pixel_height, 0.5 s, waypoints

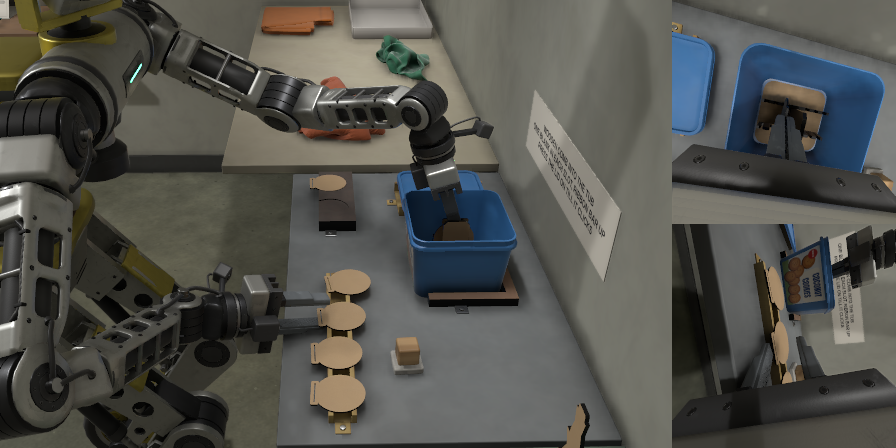R -26 685 848, 91 23 35, 21 -97 8, 35. L 197 618 1013, 31 95 -1, 2 -2 -100, 1. Base. Camera 716, 0 53 85, 100 0 0

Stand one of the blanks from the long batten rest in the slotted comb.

R318310031500500500465 L452225083500500500499 B500500500
